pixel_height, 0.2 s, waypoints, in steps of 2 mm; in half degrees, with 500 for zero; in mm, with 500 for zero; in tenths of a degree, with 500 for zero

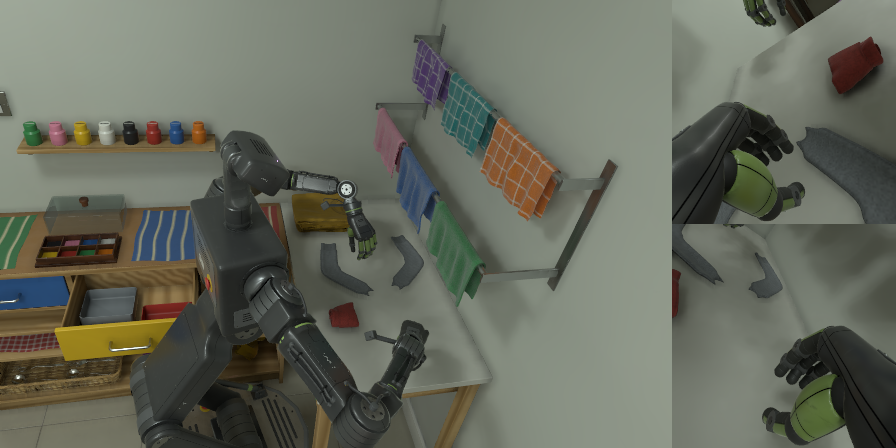R 305 1117 918, 9 97 25, 32 -26 91, 34, tips 15 22 124, 22 71 125, 4 71 125, -13 72 122, -28 74 109. L 180 1108 1302, 5 100 -7, -51 9 85, 31, tips 15 -24 124, 21 -70 125, 4 -70 125, -13 -71 122, -28 -73 109. Base. Camera 1383, 6 60 79, 100 -10 0

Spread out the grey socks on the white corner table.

R404343133500500500501t500500500i500500500m500499500l500500500 L357252136500500500501t500500500i500500500m500501500r501500500l500500500
